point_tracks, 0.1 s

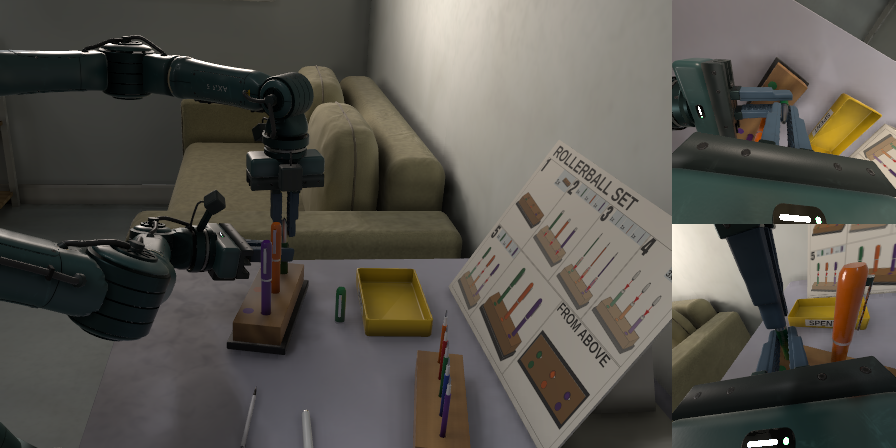R -84 44 1087, 87 5 48, 44 36 -83, 13. L -81 7 1072, -5 92 39, 96 -7 28, 11. Base. Camera 548, 5 -92 -39
0: (209.1, 248.5, 1.029)
1: (278.2, 246.7, 1.100)
2: (286.0, 254.8, 1.073)
10: (284.6, 153.4, 1.026)
11: (292.7, 226.5, 1.077)
12: (273.4, 227.9, 1.068)
base: (0.000, 0.000, 0.000)

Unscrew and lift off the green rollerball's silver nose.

0: (208.8, 248.4, 1.029)
1: (279.4, 248.3, 1.095)
2: (284.2, 253.3, 1.078)
10: (285.2, 153.4, 1.026)
11: (288.6, 225.6, 1.079)
12: (278.7, 228.7, 1.066)
